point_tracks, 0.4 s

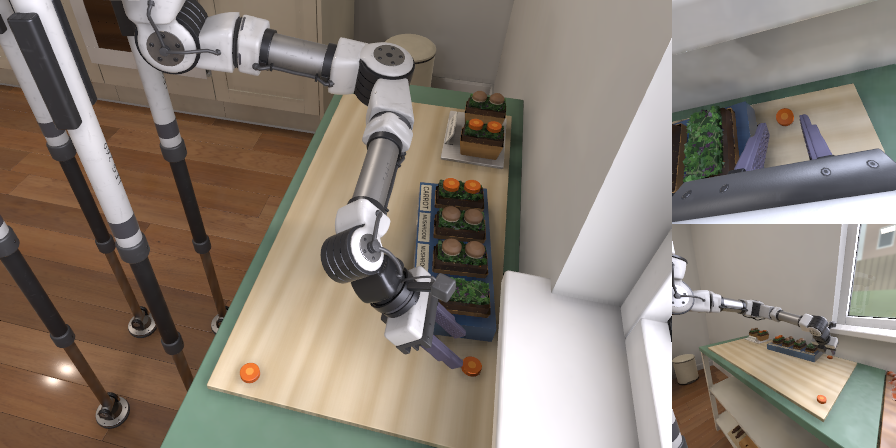R 174 178 780, 68 62 39, -24 69 -68, 42. Base. Camera 1545, 0 -70 -71
0: (401.3, 298.3, 0.733)
1: (455.1, 327.0, 0.801)
2: (451.3, 362.8, 0.758)
base: (0.000, 0.000, 0.000)

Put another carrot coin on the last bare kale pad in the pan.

0: (411.4, 306.6, 0.743)
1: (463.6, 335.2, 0.810)
2: (459.8, 370.9, 0.768)
